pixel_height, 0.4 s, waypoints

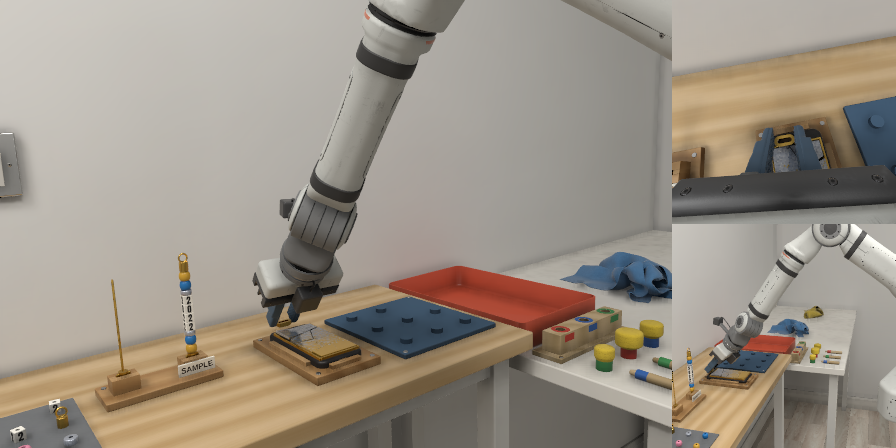R -92 271 820, -32 74 59, 88 0 48, 23. Camera 320, -1 17 99, 100 5 0

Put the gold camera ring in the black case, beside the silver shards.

R281318042500500500490
